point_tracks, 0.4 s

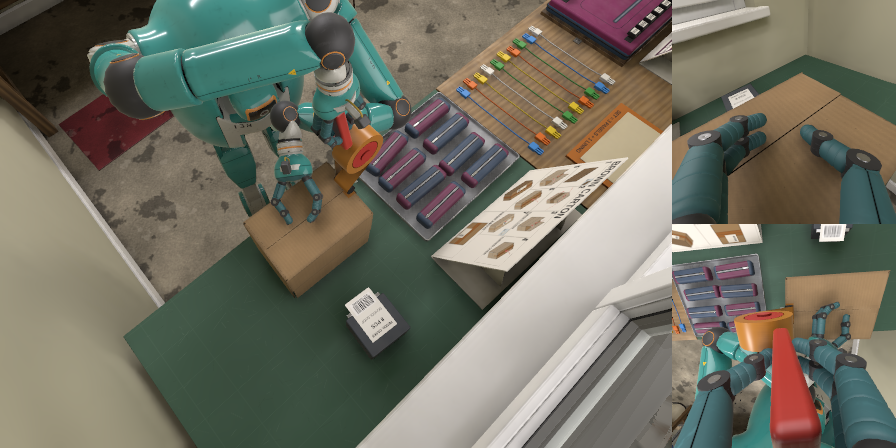R 9 -182 790, 8 31 95, -76 63 -14, 16, tips 0 -17 145, 12 16 146, -12 16 147. L -86 -17 966, 13 99 11, -98 11 17, 37, tips 0 27 145, 12 -27 146, -12 -27 147. Base. Camera 1096, -2 -38 -93
0: (334.9, 91.0, 0.676)
1: (347.0, 123.4, 0.792)
2: (332.7, 134.6, 0.787)
3: (0.000, -0.017, 0.145)
4: (0.012, 0.016, 0.146)
5: (-0.012, 0.016, 0.147)
10: (291.6, 165.3, 0.953)
11: (287.1, 217.3, 0.970)
12: (310.2, 214.7, 0.961)
13: (0.000, 0.027, 0.145)
14: (0.012, -0.027, 0.146)
15: (-0.012, -0.027, 0.147)
base: (0.000, 0.000, 0.000)

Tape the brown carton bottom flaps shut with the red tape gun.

0: (309.1, 113.0, 0.669)
1: (329.6, 138.3, 0.783)
2: (321.5, 145.9, 0.783)
3: (0.000, 0.002, 0.135)
4: (0.012, 0.002, 0.141)
5: (-0.012, 0.002, 0.141)
10: (292.5, 168.4, 0.962)
11: (288.8, 219.6, 0.984)
12: (311.9, 216.8, 0.974)
13: (0.000, 0.028, 0.145)
14: (0.012, -0.026, 0.146)
